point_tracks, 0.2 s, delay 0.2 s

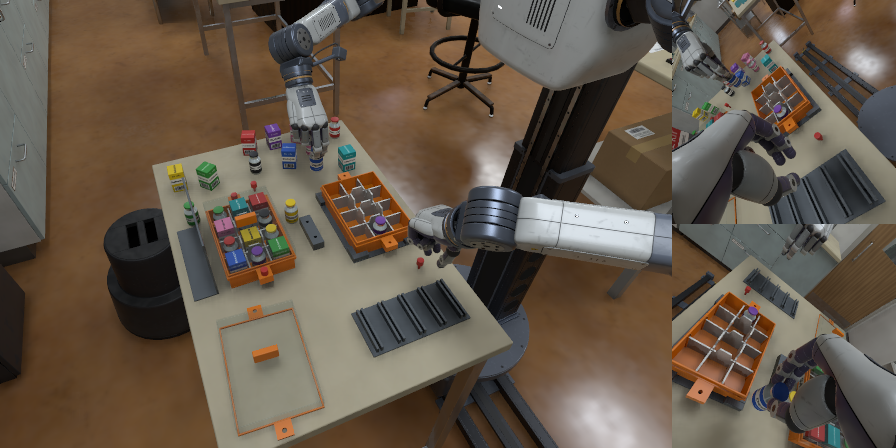R -44 -167 1005, 0 72 69, 33 65 -68, 14, tips 16 30 124, 24 59 126, 6 59 126, -10 42 56, -22 42 51. L 177 53 790, 0 69 72, 35 68 -65, 16, tips 15 -32 125, 24 -62 126, 6 -62 125, -10 -40 66, -21 -39 59. Base. Camera 761, 0 -69 -72
0: (313.2, 98.7, 0.922)
1: (312.9, 143.8, 1.017)
2: (317.5, 152.0, 0.994)
3: (0.016, 0.030, 0.124)
4: (0.024, 0.059, 0.126)
5: (0.006, 0.059, 0.126)
6: (-0.010, 0.042, 0.056)
7: (-0.022, 0.042, 0.051)
10: (448.8, 204.2, 0.704)
11: (441.3, 261.1, 0.779)
12: (431.3, 246.3, 0.802)
13: (0.015, -0.032, 0.125)
14: (0.024, -0.062, 0.126)
15: (0.006, -0.062, 0.125)
16: (-0.010, -0.040, 0.066)
17: (-0.021, -0.039, 0.059)
base: (0.000, 0.000, 0.000)

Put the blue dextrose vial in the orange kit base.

0: (358.5, 116.5, 0.904)
1: (355.5, 162.8, 0.993)
2: (359.5, 167.9, 0.979)
3: (0.017, 0.045, 0.120)
4: (0.023, 0.052, 0.123)
5: (0.006, 0.051, 0.122)
6: (-0.010, 0.043, 0.056)
10: (448.6, 204.2, 0.703)
11: (441.1, 261.1, 0.779)
12: (431.0, 246.2, 0.802)
14: (0.024, -0.063, 0.125)
15: (0.006, -0.063, 0.125)
16: (-0.010, -0.041, 0.065)
